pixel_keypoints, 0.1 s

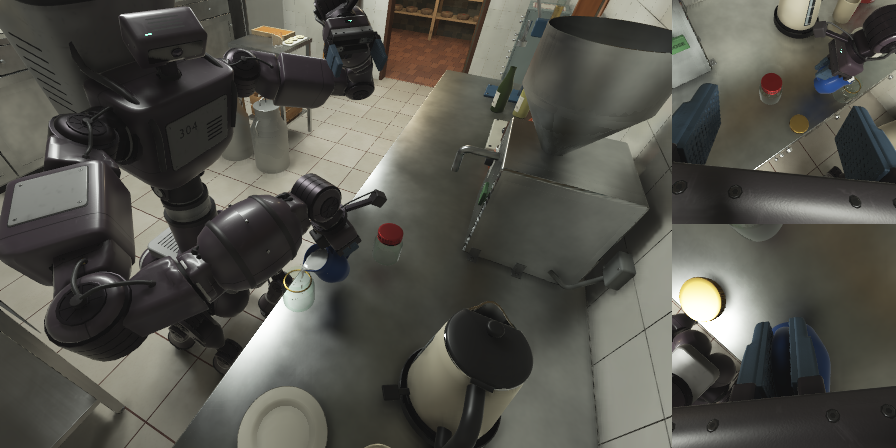R 23 45 693, 34 52 79, 48 63 -61, 13. L 51 -346 695, 34 92 -22, -92 27 -28, 94. Camera 646, 4 -72 -70

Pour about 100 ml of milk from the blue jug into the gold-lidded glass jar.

R484486489506521485511531496 L504195500
